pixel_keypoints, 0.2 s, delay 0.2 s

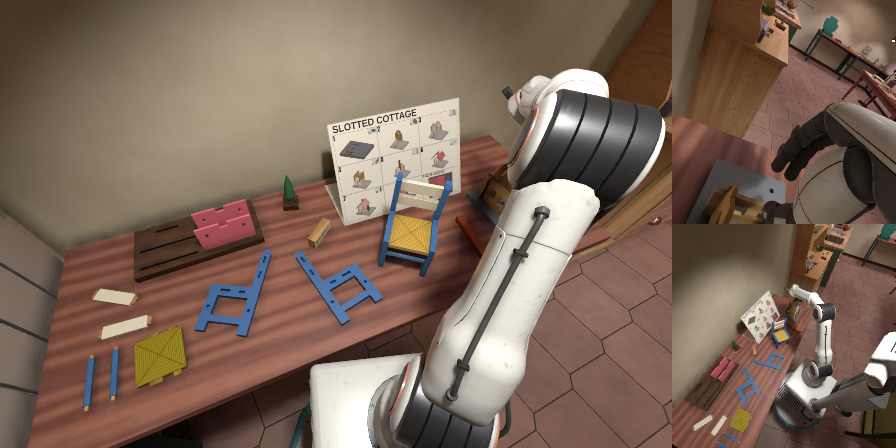R 573 -162 852, 11 53 84, 98 -20 -1, 37, tips 21 37 176, 33 96 178, 9 96 178, -14 57 94, -31 55 85. Base. Camera 726, 0 -63 -78

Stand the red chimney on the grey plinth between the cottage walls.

R726371467690412488716410475t500500500i500500500m500500500r500500500l501500499
